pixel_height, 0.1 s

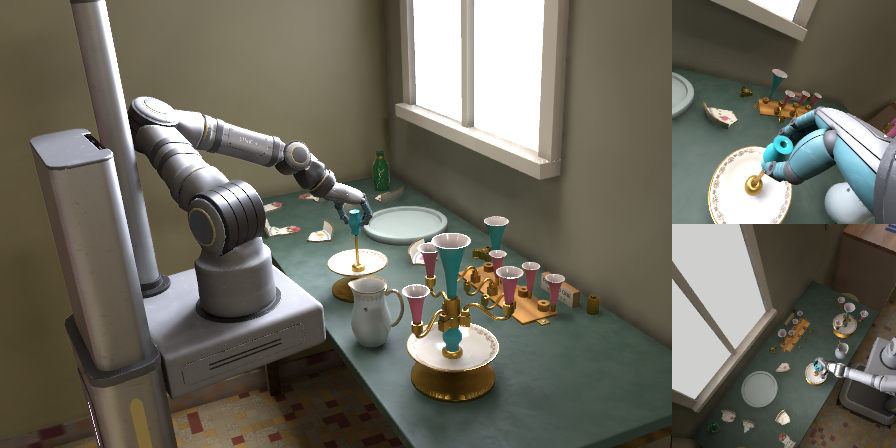R 1 582 1425, 10 94 34, 97 -2 -25, 22, tips 13 20 104, 20 55 105, 5 54 105. Base. Camera 761, -3 38 92, 100 7 0

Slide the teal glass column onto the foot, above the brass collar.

R355220175500500500486t500513497i500496499m500492497 B500500500
